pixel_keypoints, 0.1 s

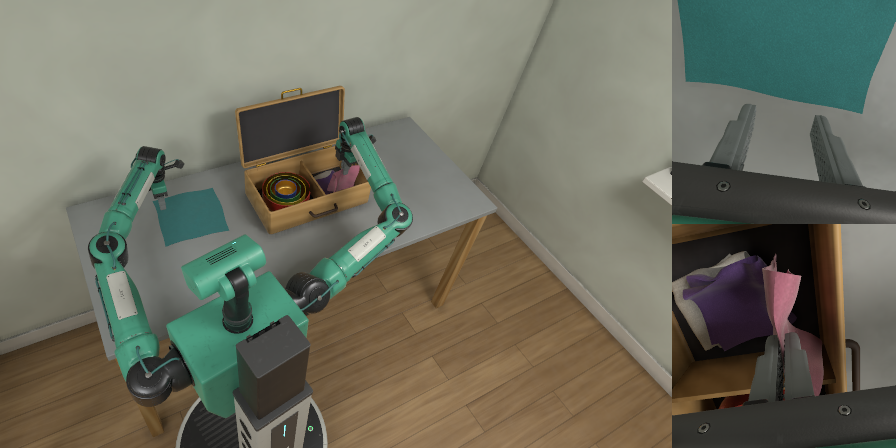R 34 -208 1961, -11 65 76, 48 70 -53, 3. L -633 -82 1825, -10 65 75, 42 71 -56, 47. Base. Camera 2293, 11 -66 -75

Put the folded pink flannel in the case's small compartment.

R511384503506418501508421504 L320429500 B500500500
